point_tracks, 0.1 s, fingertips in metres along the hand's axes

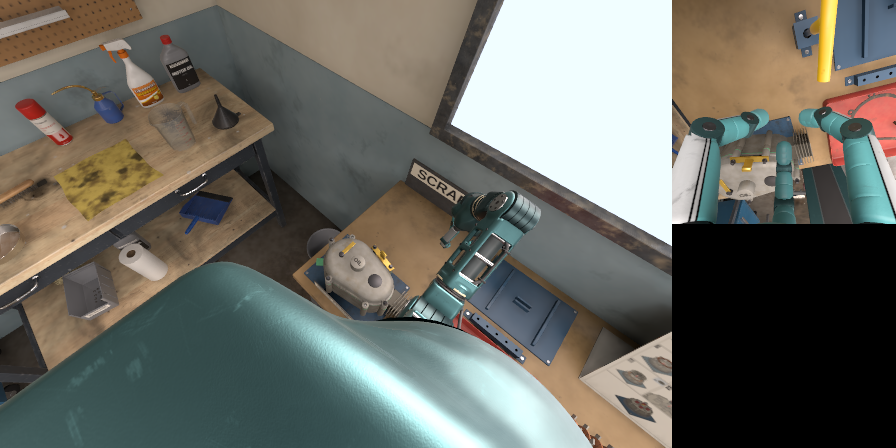R 319 39 730, 0 52 86, -1 86 -52, 38, tips 0 -27 152, 23 14 152, -24 14 152. Base. Camera 864, 0 -52 -86
0: (474.6, 213.1, 0.627)
1: (452.5, 228.3, 0.745)
2: (457.2, 247.5, 0.715)
3 thumb: (0.000, -0.027, 0.152)
4 index: (0.023, 0.014, 0.152)
5 middle: (-0.024, 0.014, 0.152)
base: (0.000, 0.000, 0.000)

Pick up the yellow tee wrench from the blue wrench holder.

0: (495.1, 210.7, 0.634)
1: (472.7, 226.5, 0.751)
2: (473.3, 244.9, 0.722)
5 middle: (-0.023, 0.013, 0.152)
